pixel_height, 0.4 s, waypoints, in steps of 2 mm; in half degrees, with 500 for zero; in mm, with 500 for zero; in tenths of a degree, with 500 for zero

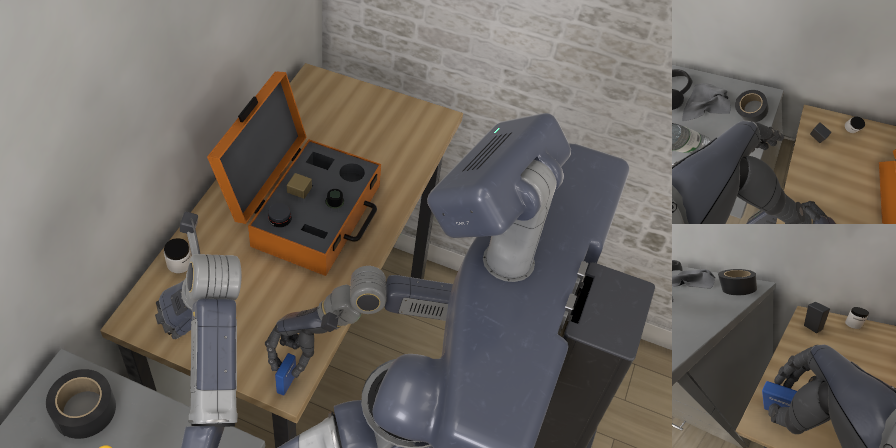R -80 1435 835, -22 85 -48, -91 0 42, 25, tips 15 25 125, 24 65 126, 6 66 126, -10 40 66, -21 39 59. L -212 1184 816, 28 81 52, 90 -40 14, 96, tips 15 12 123, 21 -106 124, 4 -106 125, -13 -107 122, -28 -104 102. Base. Camera 2324, 1 77 64, 100 -1 0

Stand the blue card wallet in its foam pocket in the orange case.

R285365444500500500475t500508500i500489500m500490500r500500499l500500500 L201299570500500500500 B500500500
